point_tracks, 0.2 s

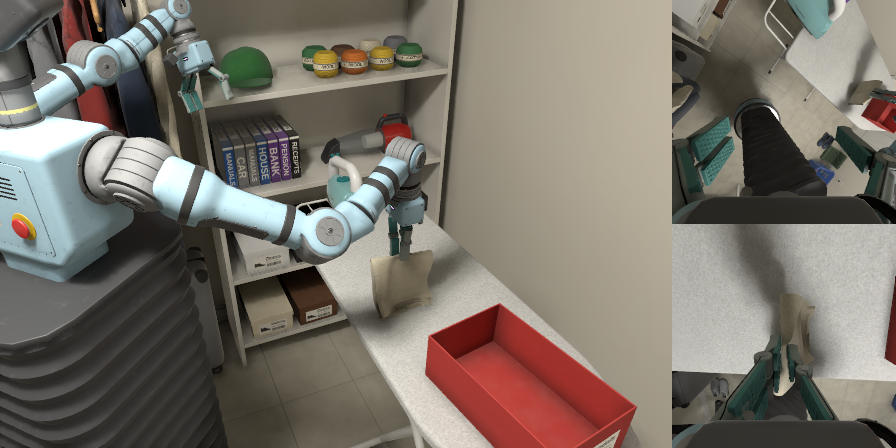R 142 57 1091, 5 81 58, 37 53 -77, 8. L -306 -294 1258, 31 90 30, 79 -7 -61, 120. Camera 1624, -3 -86 -52
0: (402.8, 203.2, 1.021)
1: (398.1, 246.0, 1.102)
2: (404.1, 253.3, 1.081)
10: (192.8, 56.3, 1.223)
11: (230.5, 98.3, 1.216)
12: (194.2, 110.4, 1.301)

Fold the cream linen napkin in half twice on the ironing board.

0: (402.9, 203.6, 1.022)
1: (398.2, 246.4, 1.102)
2: (404.1, 253.6, 1.082)
10: (192.9, 56.6, 1.224)
11: (230.6, 98.7, 1.217)
12: (194.3, 110.7, 1.301)
